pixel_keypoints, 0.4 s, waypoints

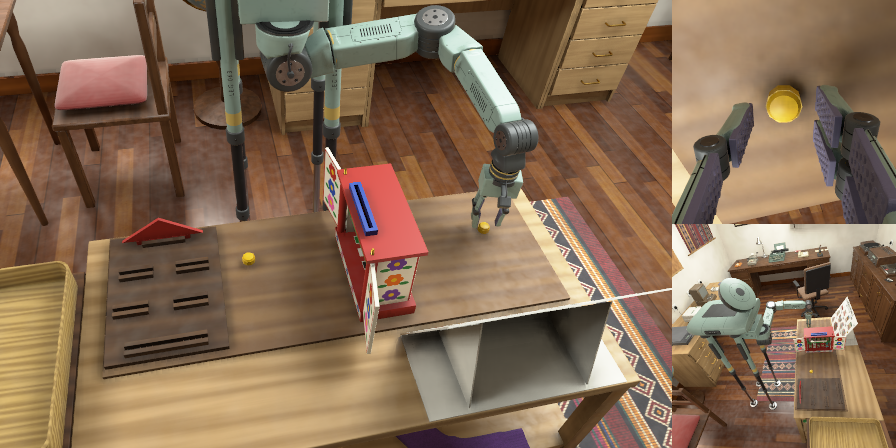R 362 -15 1376, -4 67 74, -100 -9 3, 44. Base. Camera 1782, 5 -68 -74

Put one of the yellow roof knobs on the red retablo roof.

R659446513660501512634497512 B500500500
